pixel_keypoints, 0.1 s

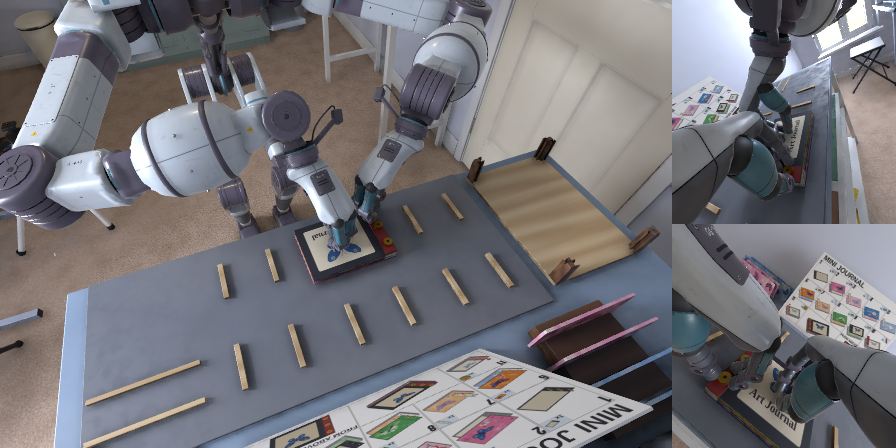R -1 20 739, 3 61 80, 50 68 -54, 0, tips 21 49 152, 33 69 154, 8 68 153. L 77 -36 775, -3 67 74, 58 -59 56, 11, tips 21 -42 154, 34 -74 155, 9 -72 155. Base. Camera 1449, -3 -60 -80

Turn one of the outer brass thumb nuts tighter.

R497463516496514514501524515t501502499i500499500m500500500 L541409500538470498532479503t500500499i500501500m500506500 B500500500
